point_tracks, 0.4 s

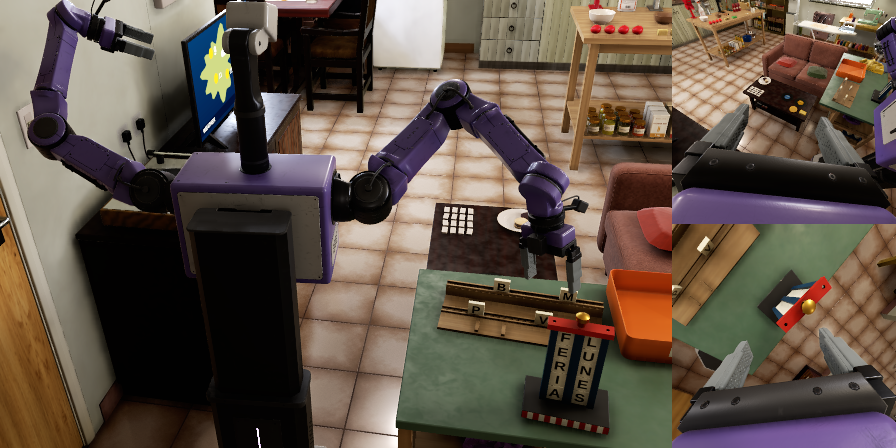R 440 111 1355, 21 89 41, 61 21 -77, 94. L -502 -478 1779, 87 21 44, 24 60 -76, 94. Base. Camera 1148, -3 -86 -52
0: (546.3, 225.3, 1.306)
1: (527.6, 270.1, 1.399)
2: (575.4, 285.4, 1.312)
10: (101.4, 29.5, 1.727)
11: (147.9, 53.4, 1.736)
12: (147.0, 36.4, 1.822)
base: (0.000, 0.000, 0.000)

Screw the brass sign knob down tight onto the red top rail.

0: (512.6, 214.7, 1.325)
1: (502.1, 264.5, 1.407)
2: (552.8, 267.4, 1.327)
10: (101.3, 29.5, 1.725)
11: (147.8, 53.3, 1.734)
12: (147.0, 36.3, 1.821)
